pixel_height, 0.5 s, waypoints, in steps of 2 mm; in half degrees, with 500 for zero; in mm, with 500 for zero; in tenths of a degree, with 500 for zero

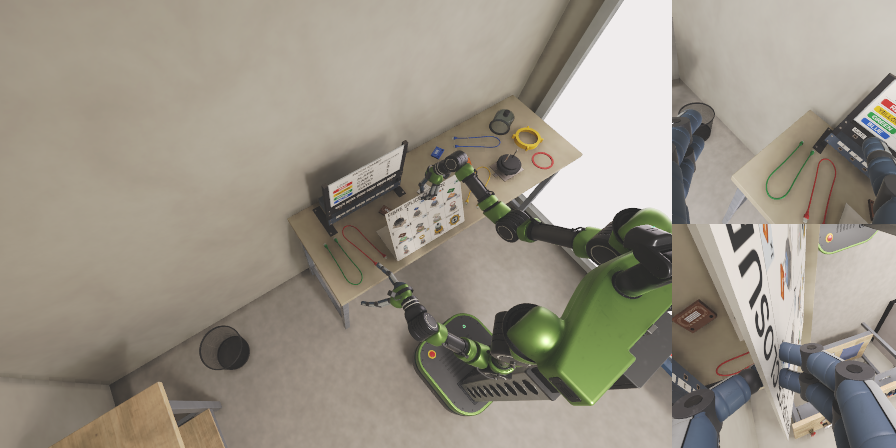R 342 1452 851, -28 84 -47, 50 -29 -82, 0, tips 0 -12 143, 12 3 145, -12 0 144. L 77 1293 391, -80 39 46, 37 -28 89, 126, tips 0 75 145, 12 -74 147, -12 -74 147. Base. Camera 2552, -4 89 45, 100 5 0

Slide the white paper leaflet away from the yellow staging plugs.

R426198555500500500500t500532477i500472481m500476484 L372284629 B500500500
